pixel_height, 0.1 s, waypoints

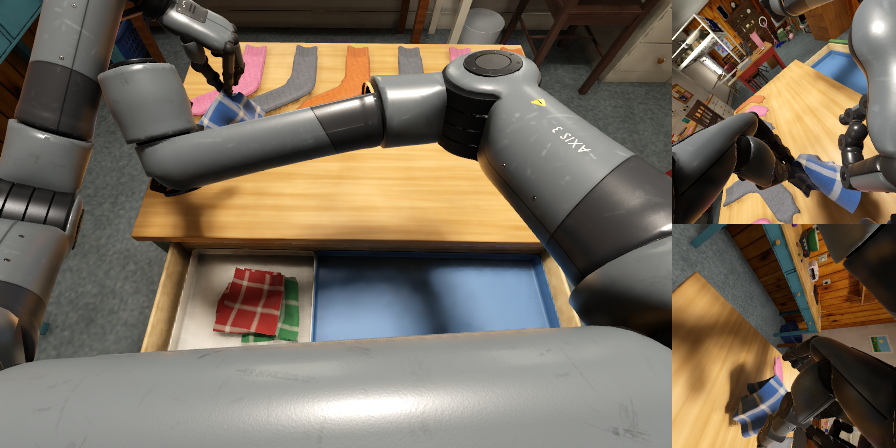R -239 403 391, 28 81 51, -90 5 42, 96, tips 17 -11 123, 29 105 124, 6 105 125, -13 40 66. L -197 386 478, 0 100 1, -100 0 -2, 0, tips 16 -35 124, 24 -50 125, 6 -48 125, -14 -43 56. Base. Head -3 63. Camera 661, 0 89 45, 100 0 0

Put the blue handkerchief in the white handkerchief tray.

R191125254512513495499t500500500i499500500m500501500r500500500 L225083275500499500500t504472489i499514494m500512493r500500500 B501500500 E500497
